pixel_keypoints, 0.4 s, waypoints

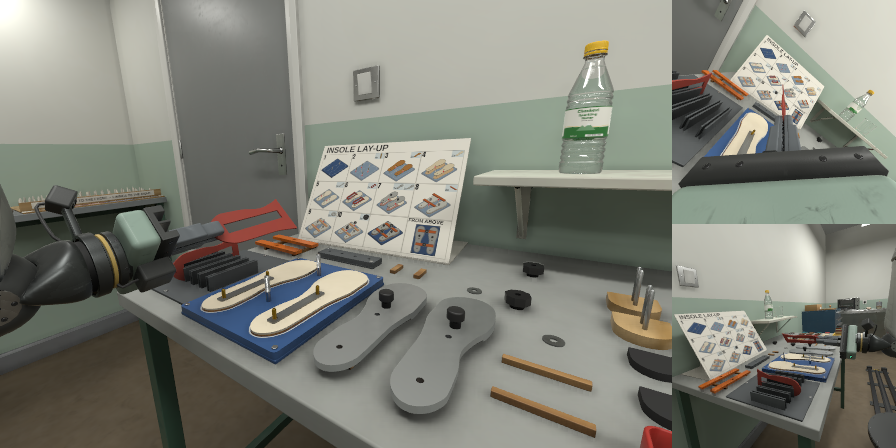R -179 11 446, 58 -23 78, 56 -59 -58, 1. Base. Camera 222, -3 -98 -22

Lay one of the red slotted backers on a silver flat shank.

R295577367396539391396523402 B500500500
